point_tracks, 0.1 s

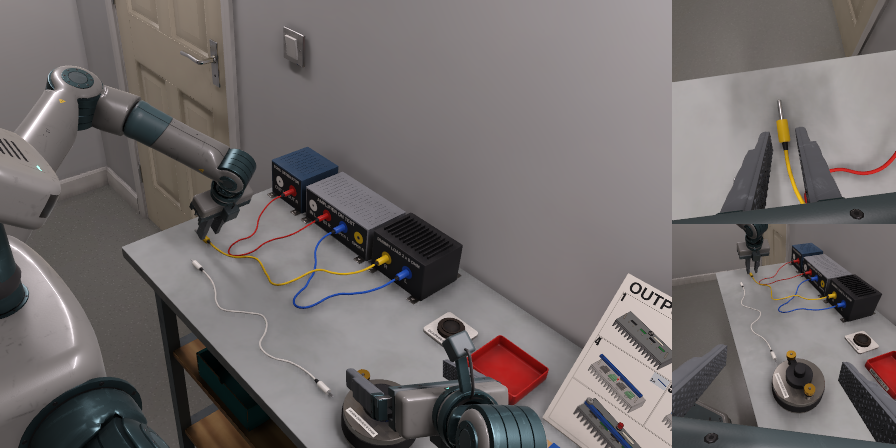R 89 203 898, -28 -4 96, 96 -3 28, 128. L -298 15 1567, -36 48 80, 76 -35 55, 27. Base. Camera 974, 3 -81 -58
0: (439.3, 400.1, 0.783)
1: (348.6, 379.0, 0.878)
2: (451.5, 369.0, 0.919)
10: (219.0, 203.7, 1.470)
11: (216.3, 225.7, 1.580)
12: (198.9, 233.0, 1.553)
base: (0.000, 0.000, 0.000)

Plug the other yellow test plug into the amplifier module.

0: (439.2, 400.1, 0.783)
1: (348.5, 378.9, 0.878)
2: (451.4, 368.9, 0.919)
10: (216.3, 209.1, 1.490)
11: (213.6, 230.4, 1.599)
12: (196.4, 237.7, 1.573)
